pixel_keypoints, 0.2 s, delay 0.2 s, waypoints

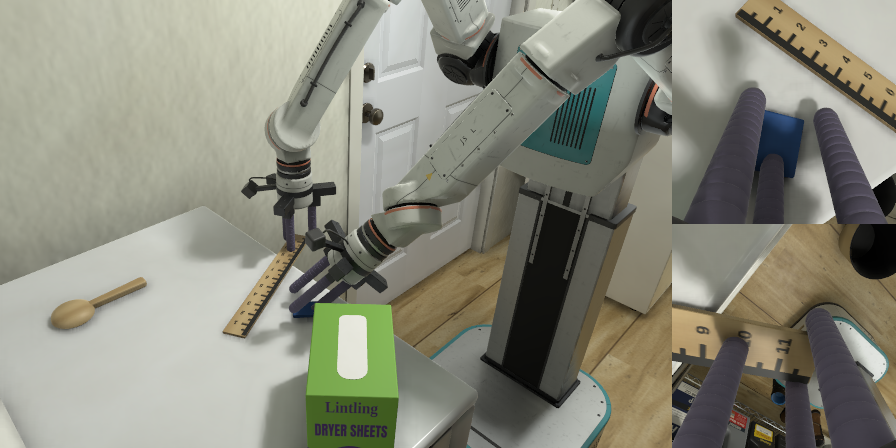R -79 36 1081, 0 85 52, -67 -39 63, 47. L -57 129 893, -71 62 33, -41 -75 53, 41. Camera 605, 0 -85 -53

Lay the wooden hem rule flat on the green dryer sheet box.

R458427481470516485452500480 L521504449461554451474593453
